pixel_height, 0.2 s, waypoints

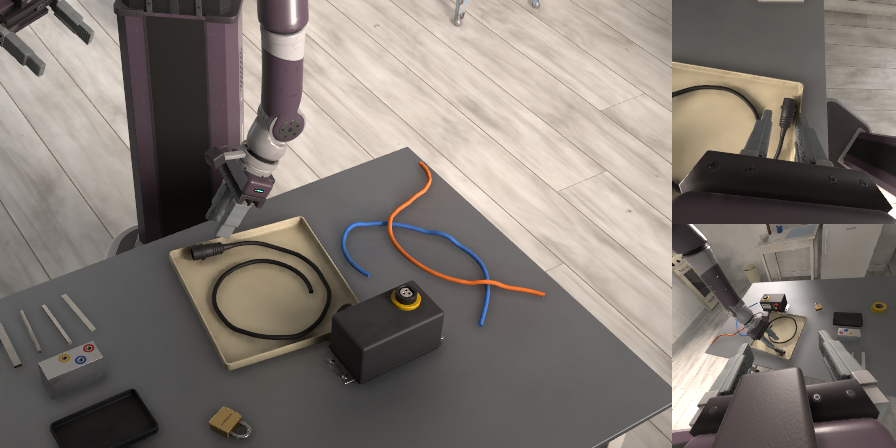R -386 960 1481, 75 44 -50, -58 6 -81, 94. L -146 1265 1433, -46 87 -18, -39 -2 92, 34. Camera 1352, 3 66 75, 100 -4 0

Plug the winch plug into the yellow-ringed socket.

R061049391500500500500 L229222077491505528497
